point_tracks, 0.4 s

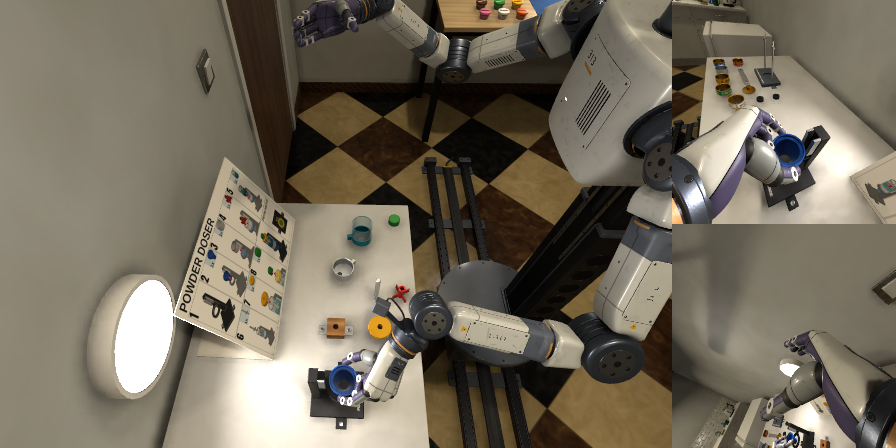R -21 -404 773, -6 75 -66, -100 -3 5, 96, tips 15 -12 123, 21 106 124, 4 106 125, -13 107 122, -28 104 102. L 19 312 753, -66 36 66, 14 -81 57, 35, tips 15 -11 124, 15 -79 125, 6 -44 66, -10 -41 59, -22 -40 54. Camera 1734, -2 -58 -81
0: (328.7, 4.2, 0.852)
1: (353.2, 26.2, 0.771)
2: (296.7, 25.6, 0.776)
3: (0.015, -0.012, 0.123)
4: (0.021, 0.106, 0.124)
5: (0.004, 0.106, 0.125)
6: (-0.013, 0.107, 0.122)
7: (-0.028, 0.104, 0.102)
10: (389.6, 373.9, 0.674)
11: (346.0, 365.4, 0.769)
12: (342.6, 394.3, 0.738)
13: (0.015, -0.011, 0.124)
14: (0.015, -0.079, 0.125)
15: (0.006, -0.044, 0.066)
16: (-0.010, -0.041, 0.059)
17: (-0.022, -0.040, 0.054)

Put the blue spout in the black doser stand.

0: (328.6, 4.2, 0.852)
1: (353.0, 26.2, 0.771)
2: (296.5, 25.6, 0.776)
10: (386.7, 376.6, 0.690)
11: (343.5, 371.7, 0.781)
12: (341.0, 392.3, 0.758)
13: (0.016, -0.017, 0.124)
14: (0.015, -0.074, 0.125)
17: (-0.021, -0.040, 0.054)
